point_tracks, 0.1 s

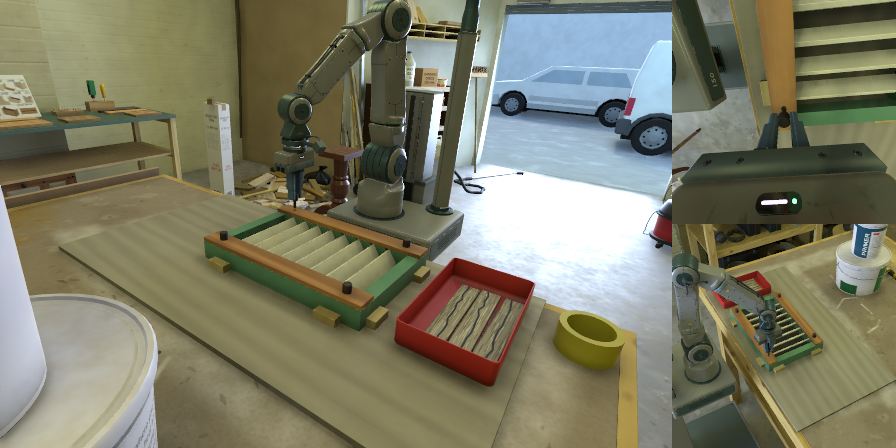R -112 -81 1056, -4 92 40, -58 30 -76, 16. Base. Camera 463, 4 -92 -40
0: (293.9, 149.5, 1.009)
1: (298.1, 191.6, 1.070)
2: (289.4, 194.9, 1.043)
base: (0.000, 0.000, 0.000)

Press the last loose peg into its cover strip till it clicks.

0: (293.6, 152.7, 1.013)
1: (295.9, 195.2, 1.068)
2: (291.1, 197.0, 1.053)
